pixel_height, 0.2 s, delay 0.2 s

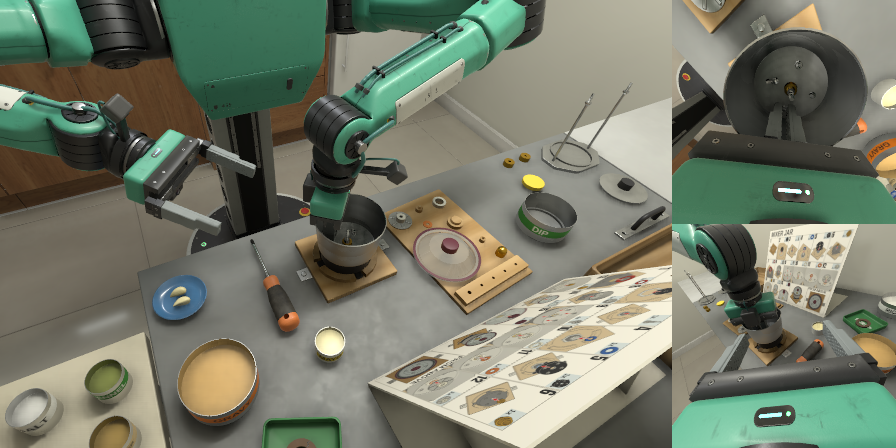R -128 368 382, 94 26 -23, -23 0 -97, 110. L 18 487 424, 0 100 0, -21 0 -98, 7. Base. Camera 550, 4 74 67, 100 -6 0

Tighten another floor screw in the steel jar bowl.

R229194183 L329232063500546499493 B500500500
